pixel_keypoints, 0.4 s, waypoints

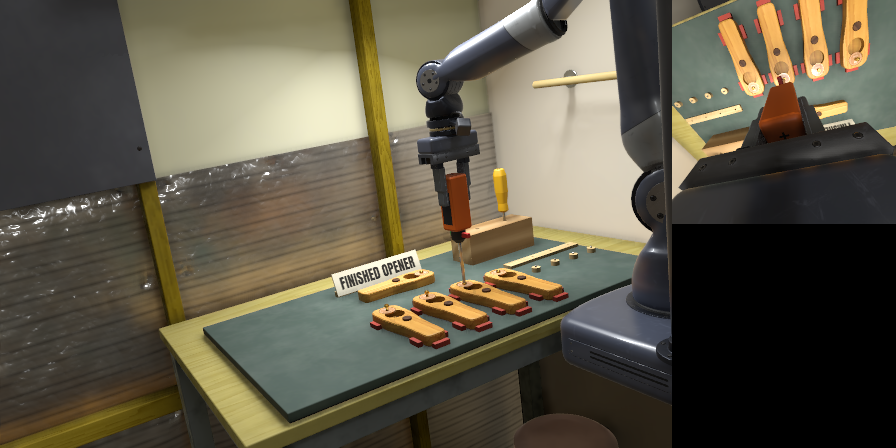R 228 -52 1168, 16 97 20, -87 23 -44, 42. Base. Camera 437, -15 -97 -20

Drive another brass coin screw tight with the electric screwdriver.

R608360499625448499606458499
